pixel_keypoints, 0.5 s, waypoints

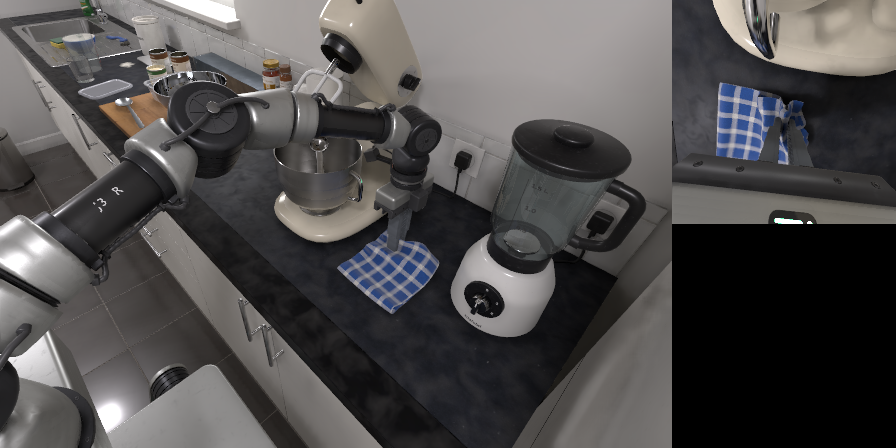R 135 41 822, -1 75 66, 73 -45 52, 12. Camera 1521, 1 -75 -66

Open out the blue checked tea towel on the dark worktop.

R567456488556524492563516488
